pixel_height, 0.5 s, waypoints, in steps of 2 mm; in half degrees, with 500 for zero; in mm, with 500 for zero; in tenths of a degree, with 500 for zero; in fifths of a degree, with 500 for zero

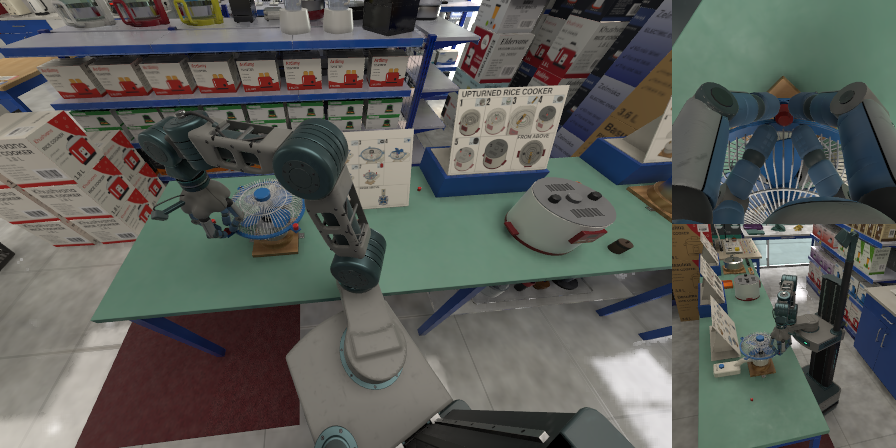R -312 490 385, 0 100 0, -9 0 100, 22, tips 0 -19 157, 19 0 157, 0 23 157, -22 0 157. Base. Head -28 51. Camera 1551, 0 78 63, 100 0 0

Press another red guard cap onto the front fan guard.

R222225534500500500505t500494500i506500500m500502500r497500501 B500500500 E501500
